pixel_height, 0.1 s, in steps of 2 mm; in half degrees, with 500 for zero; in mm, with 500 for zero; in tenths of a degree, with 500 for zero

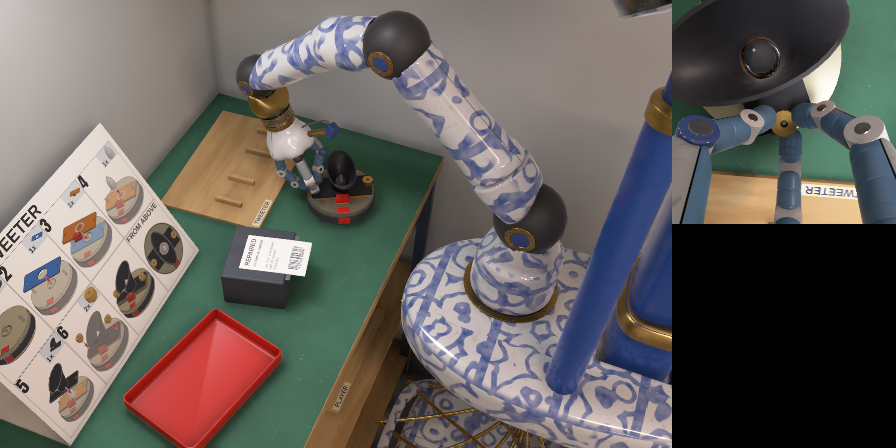R -33 1067 1082, 36 93 -9, -66 19 -73, 12, tips 0 -15 146, 14 7 146, -6 9 143. Base. Camera 1946, 1 74 67, 100 -1 0

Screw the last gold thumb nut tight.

R311181440500502500505t500526484i468483474m518478482 B500500500
